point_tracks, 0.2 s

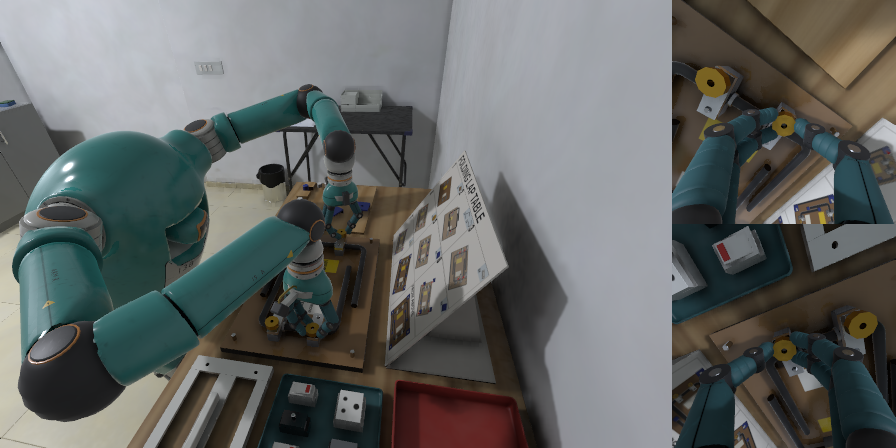R -44 194 624, 3 83 55, -87 -24 42, 16, tips 0 -19 145, 12 14 146, -12 14 146. L 15 18 885, 3 83 56, 93 -23 28, 16, tips 0 19 145, 12 -15 146, -12 -13 146. Base. Camera 563, -4 -83 -55
0: (306.2, 279.1, 0.558)
1: (319.6, 330.1, 0.616)
2: (303.4, 322.9, 0.632)
3: (0.000, -0.019, 0.145)
4: (0.012, 0.014, 0.146)
5: (-0.012, 0.014, 0.146)
10: (339.4, 190.0, 0.818)
11: (346.7, 228.4, 0.890)
12: (334.4, 231.5, 0.880)
13: (0.000, 0.019, 0.145)
14: (0.012, -0.015, 0.146)
15: (-0.012, -0.013, 0.146)
base: (0.000, 0.000, 0.000)

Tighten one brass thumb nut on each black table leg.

0: (306.0, 278.7, 0.557)
1: (314.2, 329.8, 0.616)
2: (308.5, 322.4, 0.631)
3: (0.000, 0.003, 0.135)
4: (0.012, -0.004, 0.139)
5: (-0.012, -0.002, 0.139)
10: (339.5, 189.7, 0.817)
11: (344.4, 229.8, 0.883)
12: (336.8, 229.6, 0.885)
13: (0.000, 0.002, 0.137)
14: (0.012, 0.000, 0.140)
15: (-0.012, 0.000, 0.140)
